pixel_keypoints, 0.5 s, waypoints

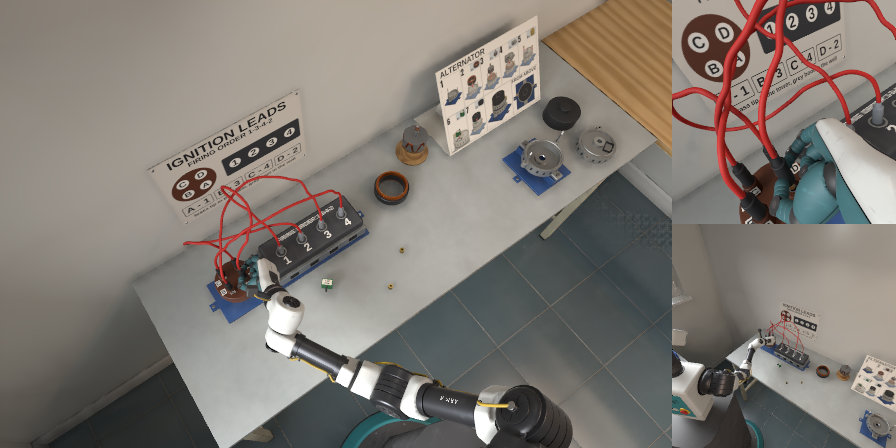R -255 133 1294, -78 10 61, 21 -88 42, 5, tips 16 32 107, 18 57 109, 7 45 62, -10 43 55, -22 42 50. Base. Camera 1374, -1 -43 -90

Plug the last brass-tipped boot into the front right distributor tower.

R436569505403576506406567503t499505497i503486491m500500501r500500501l500500500 B500500500
